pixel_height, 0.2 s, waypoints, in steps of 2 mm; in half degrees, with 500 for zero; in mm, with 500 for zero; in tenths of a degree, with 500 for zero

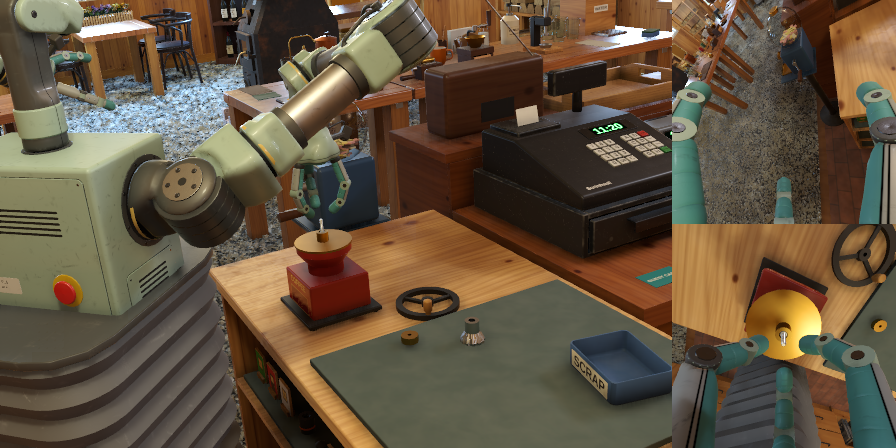R -79 502 1380, 0 100 0, 31 0 -95, 35, tips 0 -26 146, 22 13 146, -22 13 146. L -514 289 1525, 55 50 67, 72 11 -68, 142, tips 0 82 147, 71 -41 147, -71 -41 147. Base. Camera 1590, -4 36 93, 100 10 0

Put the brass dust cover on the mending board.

R320221528500500500496t500501500i499499500m502499500 L084095651500500500500 B500500500
